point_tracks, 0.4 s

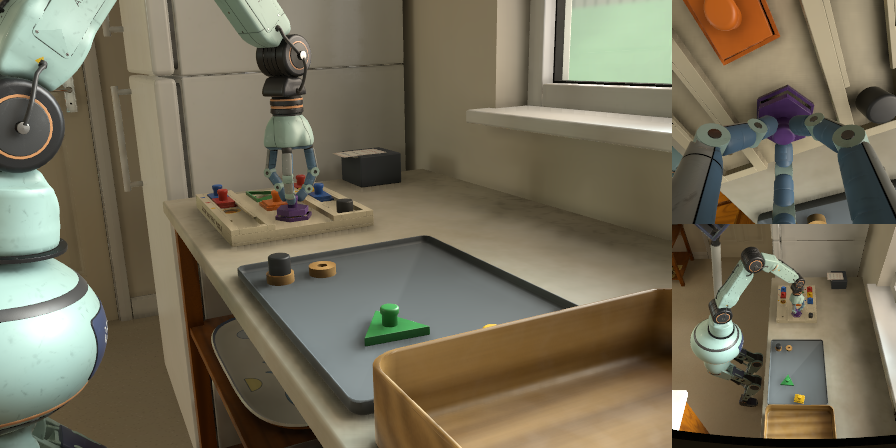R -82 -54 1207, 4 97 25, 84 10 -53, 16, tips 0 -15 145, 13 7 146, -15 9 146. Base. Camera 321, -5 -96 -26
0: (287.3, 129.6, 1.177)
1: (283.6, 193.4, 1.217)
2: (299.0, 194.8, 1.198)
3: (0.000, -0.015, 0.145)
4: (0.013, 0.007, 0.146)
5: (-0.015, 0.009, 0.146)
base: (0.000, 0.000, 0.000)

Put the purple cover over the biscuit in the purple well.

0: (287.9, 134.2, 1.179)
1: (287.4, 198.0, 1.215)
2: (296.4, 198.9, 1.205)
3: (0.000, -0.008, 0.142)
4: (0.000, 0.001, 0.139)
5: (-0.002, 0.002, 0.139)
